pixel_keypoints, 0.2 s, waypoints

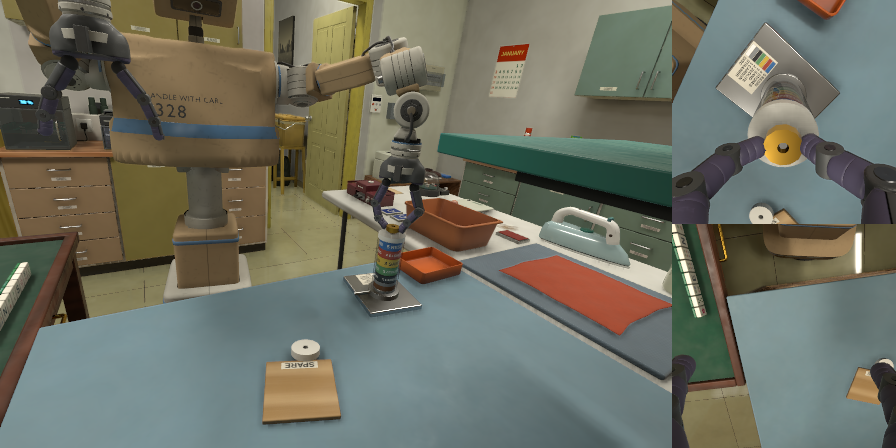R -356 -147 508, -9 93 35, 94 -4 33, 126, tips 0 -74 146, 0 74 147. L 125 2 716, -8 93 35, 89 23 -39, 22, tips 0 19 145, 0 -20 146. Base. Camera 425, 8 -93 -35

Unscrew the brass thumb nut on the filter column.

R256226500 L565418499563500512550498487t500476488i500534482 B500500500
